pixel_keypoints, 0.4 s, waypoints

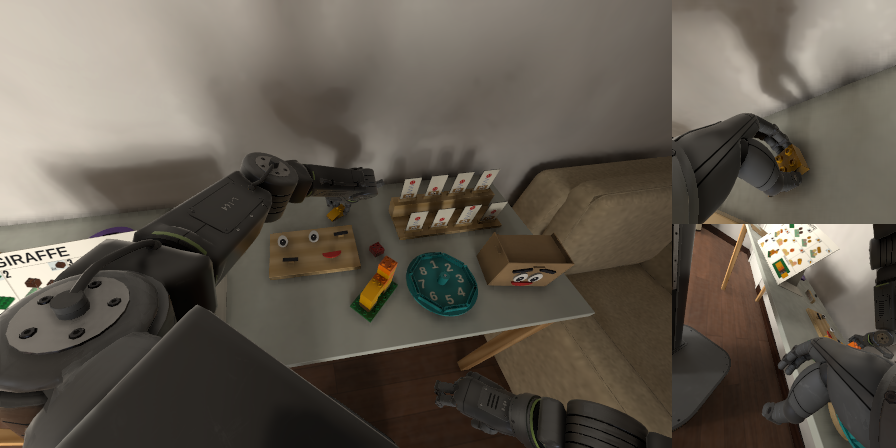R 213 325 457, 0 64 77, -82 -45 37, 47, tips 13 9 104, 20 68 105, 5 69 105, -9 34 55, -18 32 50. L 14 -51 857, 0 64 77, 65 58 -48, 26, tips 13 -18 104, 20 -57 105, 6 -57 105, -8 -33 50, -18 -33 46. Base. Head 31 50. Camera 1406, 0 -64 -77

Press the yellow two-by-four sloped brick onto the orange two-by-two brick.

R652764500t500499500i500500500m500500500r500500500l500500500 L509423454510473462505464456t503477493i498512497m499511496r500499499l500498497 B500500500
